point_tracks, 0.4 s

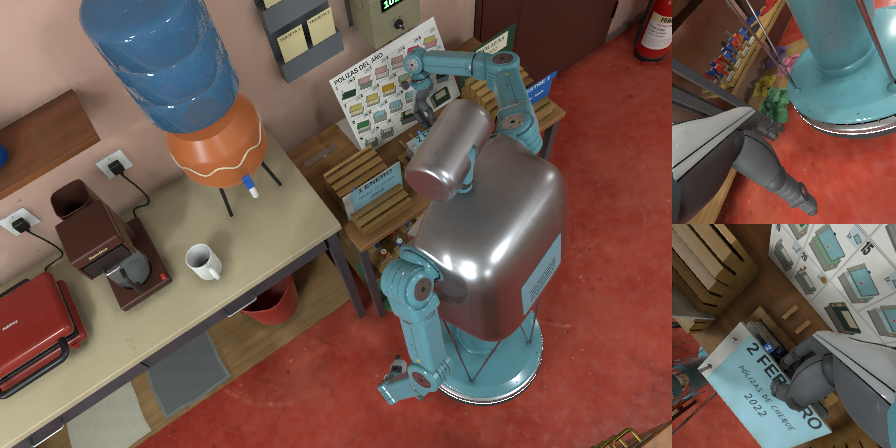R 321 -321 1834, 55 83 -5, -24 22 94, 13, tips 17 37 121, 21 67 128, 4 63 127. L 223 528 1887, 16 59 79, -10 81 -58, 96, tips 15 12 123, 21 -106 124, 4 -106 125. Base. Camera 2327, -17 -47 -87
0: (412.3, 95.7, 1.840)
1: (434.5, 123.7, 1.818)
2: (430.5, 127.5, 1.849)
3: (0.017, 0.037, 0.121)
4: (0.021, 0.067, 0.128)
5: (0.004, 0.063, 0.127)
10: (398.3, 365.0, 1.792)
11: (400.2, 395.6, 1.853)
12: (401.1, 362.4, 1.921)
13: (0.015, 0.012, 0.123)
14: (0.021, -0.106, 0.124)
15: (0.004, -0.106, 0.125)
base: (0.000, 0.000, 0.000)

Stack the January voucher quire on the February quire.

0: (409.9, 90.4, 1.830)
1: (431.5, 119.9, 1.821)
2: (427.1, 122.9, 1.851)
3: (0.017, 0.038, 0.121)
4: (0.021, 0.066, 0.127)
5: (0.004, 0.063, 0.126)
10: (398.2, 365.0, 1.792)
11: (400.1, 395.5, 1.853)
12: (401.0, 362.3, 1.921)
